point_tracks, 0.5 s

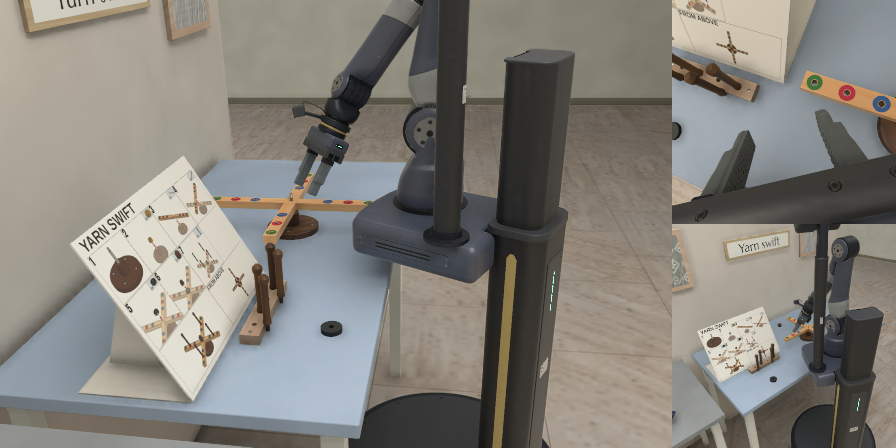R -63 -85 1411, -43 89 15, -44 -35 83, 61. Base. Camera 670, -4 -92 -39
0: (329.5, 133.3, 1.394)
1: (313.5, 189.4, 1.377)
2: (298.5, 178.2, 1.445)
base: (0.000, 0.000, 0.000)

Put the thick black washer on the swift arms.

0: (326.2, 150.4, 1.314)
1: (324.0, 211.8, 1.290)
2: (294.7, 203.0, 1.341)
